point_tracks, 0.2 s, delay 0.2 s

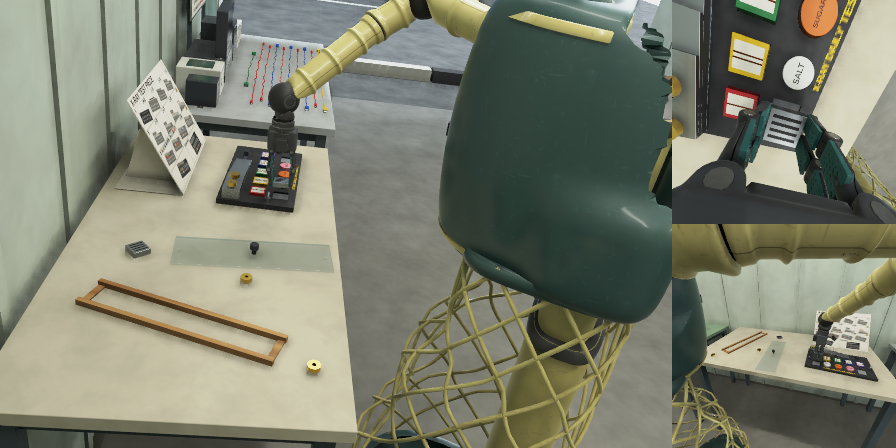R -158 -134 1777, -7 90 43, 100 7 2, 43. Base. Camera 835, 13 -87 -48
0: (281.7, 136.7, 1.726)
1: (269.3, 175.9, 1.777)
2: (291.3, 177.4, 1.778)
base: (0.000, 0.000, 0.000)

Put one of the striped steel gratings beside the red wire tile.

0: (281.7, 139.3, 1.730)
1: (271.4, 178.5, 1.781)
2: (289.1, 179.7, 1.782)
